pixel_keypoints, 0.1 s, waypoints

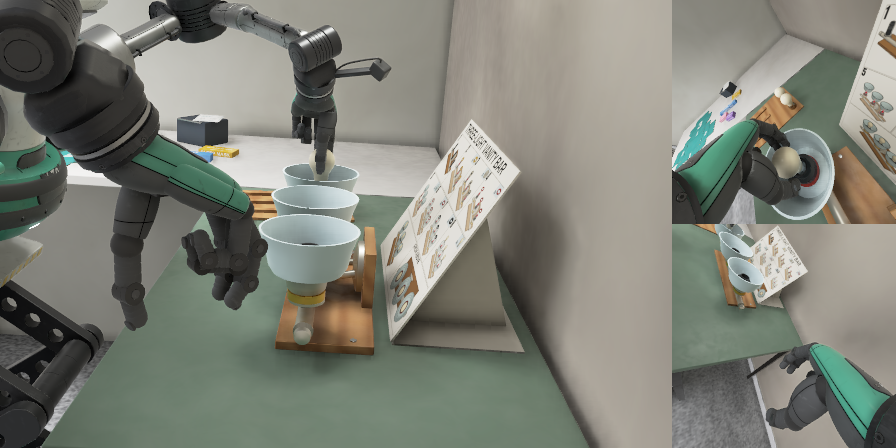R -114 56 548, -5 96 29, 75 -15 64, 62, tips 14 8 124, 23 85 125, 6 85 126, -10 40 66, -22 39 60. L -25 -107 1251, -6 95 29, -3 29 -96, 47, tips 16 -16 124, 24 -77 125, 7 -78 125, -10 -40 66, -22 -39 60. Base. Camera 457, 6 -95 -30

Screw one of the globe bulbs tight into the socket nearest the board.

R347372500296626497397589503t500500500i500500500m500500500r500500499l501500500 L490300499496410508474399492t500500500i500500500m500501500r500499500l500500499 B500500500
